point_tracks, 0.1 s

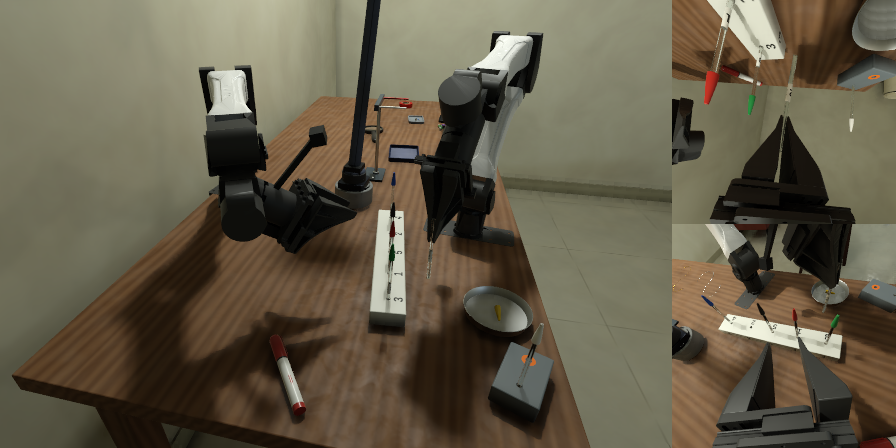R 18 -27 647, 81 34 48, 28 49 -82, 36. L 153 17 610, -38 88 -27, 86 23 -45, 5. Camera 483, -1 -86 -52
0: (283.0, 178.4, 0.590)
1: (340.6, 199.5, 0.670)
2: (350.7, 214.6, 0.624)
10: (454.6, 169.8, 0.643)
11: (439.7, 235.9, 0.604)
12: (424.5, 232.1, 0.615)

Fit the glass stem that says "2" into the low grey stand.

0: (283.0, 178.4, 0.590)
1: (340.6, 199.6, 0.670)
2: (350.7, 214.7, 0.625)
10: (470.2, 175.8, 0.627)
11: (462.3, 244.5, 0.583)
12: (448.8, 241.9, 0.590)
